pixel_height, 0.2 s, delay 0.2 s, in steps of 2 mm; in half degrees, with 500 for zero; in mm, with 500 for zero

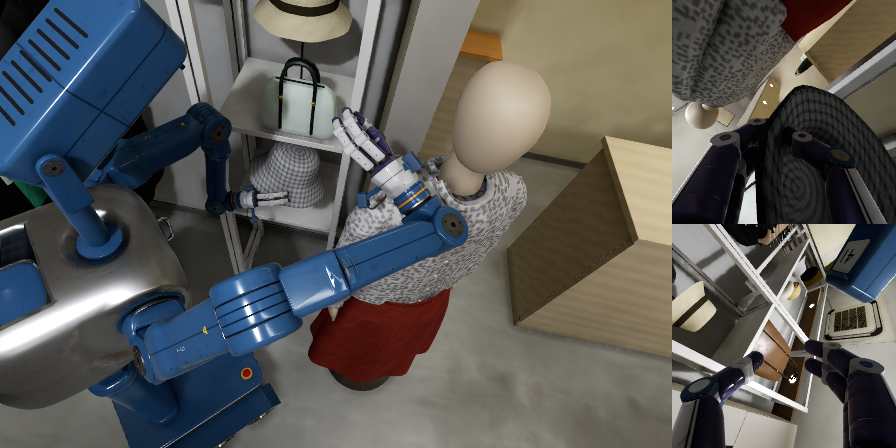R 72 432 499, -65 -35 68, -46 -53 -71, 44, tips 0 -31 145, 12 30 146, -12 30 146. L -62 1020 783, 97 -24 -1, 16 66 73, 0, tips 0 5 144, 12 -9 146, -12 -5 146. Camera 2036, 9 83 56, 99 -10 0

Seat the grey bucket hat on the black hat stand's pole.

R351120802500500500501t500500500i500500500m500500500 L294176504505466497500t500472482i500527484m500524486
